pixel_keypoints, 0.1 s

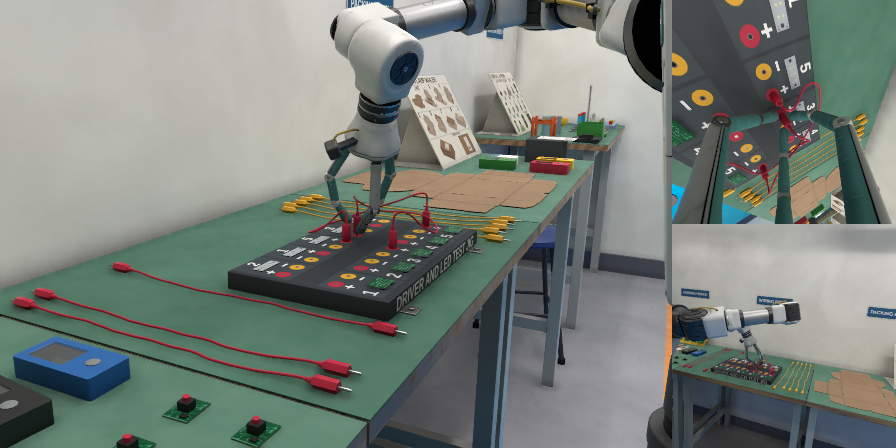R 37 -6 1032, -11 75 65, -19 -66 73, 20, tips 0 -16 199, 14 8 200, -14 8 199. Base. Camera 1102, 1 -97 -25

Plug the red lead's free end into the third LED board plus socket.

R527392522524502498518483506t500500501i500500500m500500500 B500500500
